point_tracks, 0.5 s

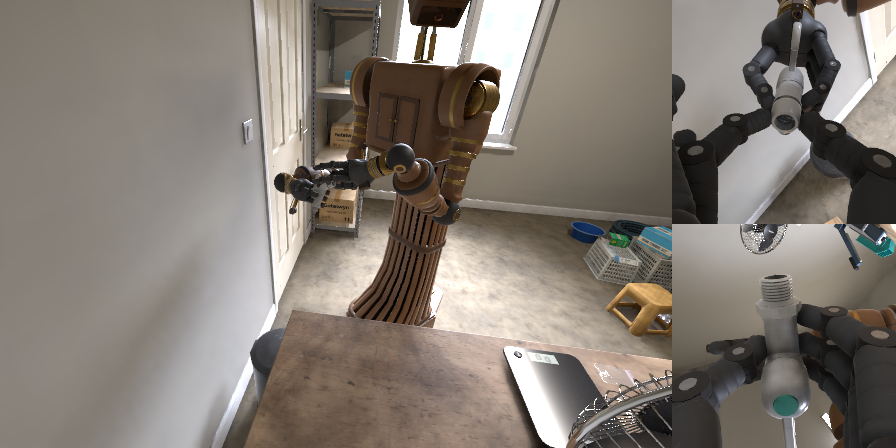R -56 -91 997, 62 29 -73, 69 25 68, 18, tips 0 -19 145, 23 16 147, 0 16 147, -23 16 147. L -6 -127 955, -76 21 61, 65 26 72, 19, tips 0 20 144, 23 -77 145, 0 -17 146, -23 -78 145. Camera 1491, 4 -87 -49
0: (298.5, 187.7, 1.084)
1: (313.7, 193.5, 0.984)
2: (322.1, 197.1, 1.010)
3: (0.000, -0.019, 0.145)
4: (0.023, 0.016, 0.147)
5: (0.000, 0.016, 0.147)
6: (-0.023, 0.016, 0.147)
10: (364.5, 170.7, 0.882)
11: (337.2, 184.9, 0.969)
12: (329.0, 180.4, 0.941)
13: (0.000, 0.020, 0.144)
14: (0.023, -0.077, 0.145)
15: (0.000, -0.017, 0.146)
16: (-0.023, -0.078, 0.145)

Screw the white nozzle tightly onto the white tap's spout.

0: (298.6, 187.7, 1.084)
1: (315.4, 194.2, 0.989)
2: (320.6, 196.4, 1.004)
3: (0.000, 0.003, 0.135)
4: (0.023, 0.003, 0.142)
5: (0.000, 0.002, 0.142)
6: (-0.023, 0.002, 0.141)
10: (364.4, 170.7, 0.882)
11: (338.3, 185.6, 0.974)
12: (327.4, 179.6, 0.937)
13: (0.000, 0.026, 0.144)
14: (0.023, -0.096, 0.134)
15: (0.000, -0.024, 0.146)
16: (-0.023, -0.098, 0.132)
